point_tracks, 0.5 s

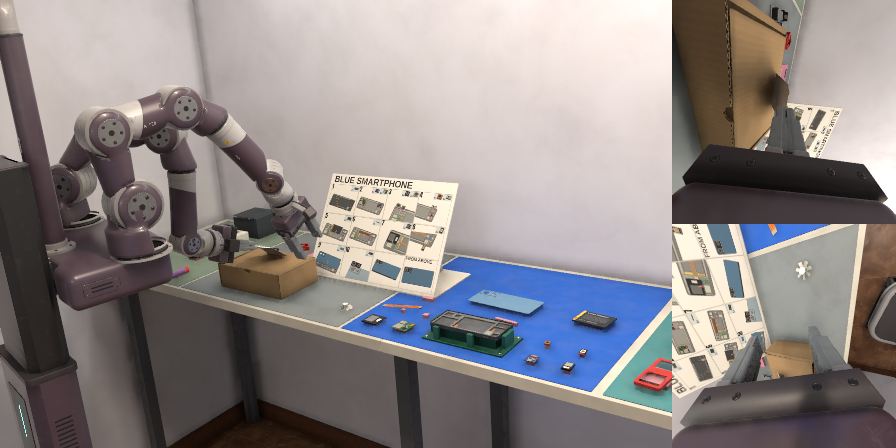R -69 49 1807, 38 71 60, -50 70 -51, 66. L -237 58 1976, 61 6 79, 12 -99 -2, 0. Base. Camera 716, -10 -96 -28
0: (287.1, 207.9, 1.736)
1: (316.1, 230.3, 1.829)
2: (298.4, 255.0, 1.785)
10: (215.2, 242.5, 1.882)
11: (248.4, 240.5, 1.976)
12: (247.5, 247.9, 1.976)
base: (0.000, 0.000, 0.000)

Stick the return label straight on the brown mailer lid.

0: (287.1, 207.9, 1.736)
1: (316.1, 230.4, 1.830)
2: (298.3, 255.0, 1.785)
10: (214.7, 255.3, 1.886)
11: (248.0, 252.9, 1.980)
12: (247.1, 260.1, 1.980)
